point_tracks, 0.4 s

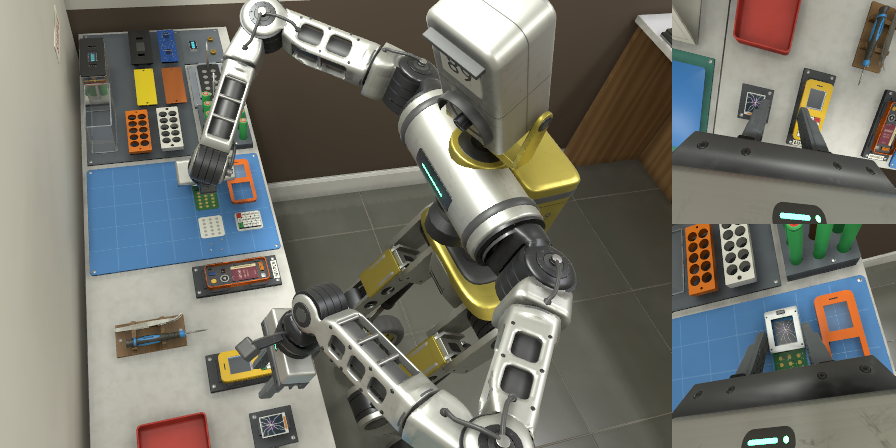R -284 -104 1283, -26 0 96, 95 -14 26, 48. L -114 244 957, -44 62 65, -27 -78 56, 40. Base. Camera 1006, 12 -61 -78
0: (204.9, 169.0, 1.167)
1: (185.5, 175.9, 1.274)
2: (217.8, 172.1, 1.292)
10: (293.0, 339.2, 0.879)
11: (259.2, 359.3, 0.974)
12: (266.8, 394.3, 0.940)
base: (0.000, 0.000, 0.000)

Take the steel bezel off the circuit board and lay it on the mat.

0: (192.7, 161.1, 1.140)
1: (177.3, 182.9, 1.245)
2: (208.5, 179.0, 1.262)
10: (292.9, 339.3, 0.879)
11: (259.1, 359.4, 0.974)
12: (266.7, 394.4, 0.940)
